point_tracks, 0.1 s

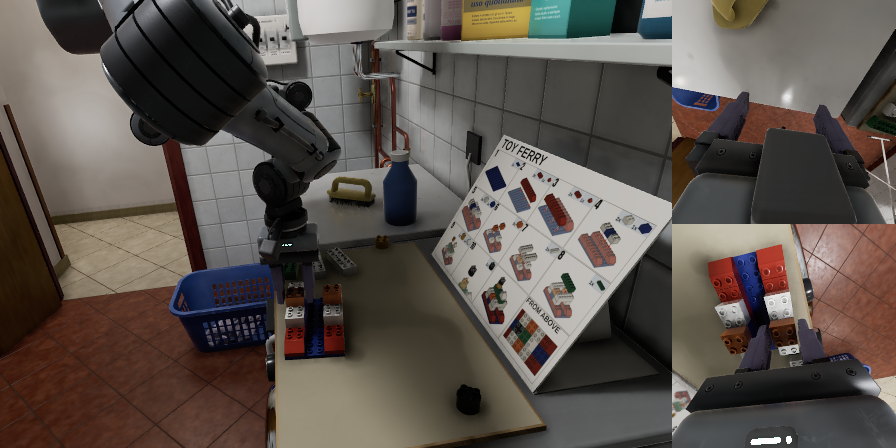R -70 121 736, 6 91 40, -100 6 2, 39. L -86 -144 1178, 7 91 40, 17 39 -91, 94. Base. Camera 474, -7 -91 -40
0: (286.9, 230.1, 0.688)
1: (311.4, 291.6, 0.735)
2: (277.6, 293.6, 0.736)
10: (299.7, 128.0, 1.129)
11: (306.4, 177.1, 1.126)
12: (302.1, 165.8, 1.229)
base: (0.000, 0.000, 0.000)

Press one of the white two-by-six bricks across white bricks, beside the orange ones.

0: (286.8, 229.6, 0.687)
1: (313.1, 291.0, 0.735)
2: (275.8, 293.2, 0.736)
10: (299.7, 128.1, 1.129)
11: (306.5, 177.2, 1.126)
12: (302.1, 165.9, 1.229)
